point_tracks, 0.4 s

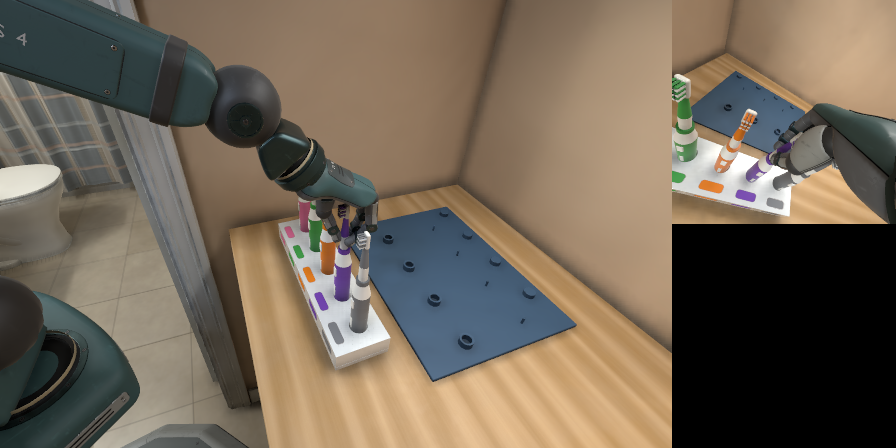R 12 15 496, -3 71 71, 99 -7 12, 2, tips 15 38 124, 20 57 126, 4 53 125. Base. Camera 485, 2 -79 -61
0: (347.7, 165.9, 0.411)
1: (335.3, 233.4, 0.494)
2: (350.2, 232.3, 0.497)
3: (0.015, 0.038, 0.124)
4: (0.020, 0.057, 0.126)
5: (0.004, 0.053, 0.125)
base: (0.000, 0.000, 0.000)

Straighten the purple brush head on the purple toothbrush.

0: (348.9, 166.8, 0.409)
1: (336.9, 234.1, 0.493)
2: (350.3, 233.2, 0.495)
3: (0.018, 0.052, 0.119)
4: (0.020, 0.047, 0.122)
5: (0.004, 0.050, 0.124)
